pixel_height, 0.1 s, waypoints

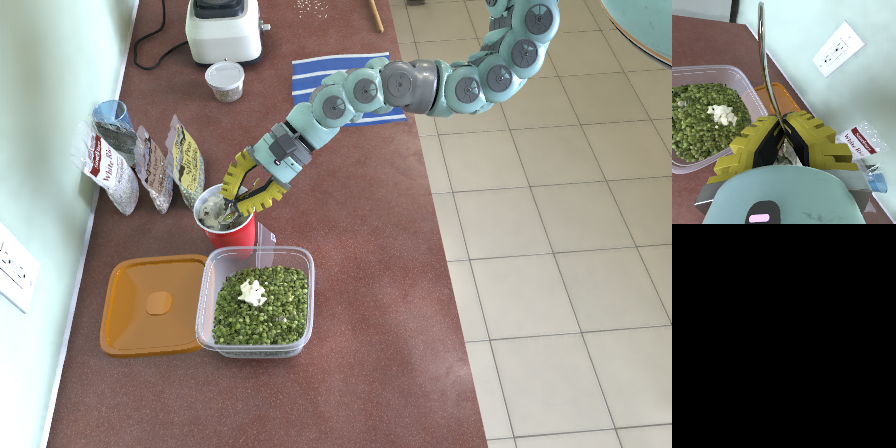R -151 616 462, -72 45 -53, -68 -61 42, 0. Camera 802, -1 83 56, 100 2 0

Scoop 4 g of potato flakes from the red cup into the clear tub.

R233204160493500491500
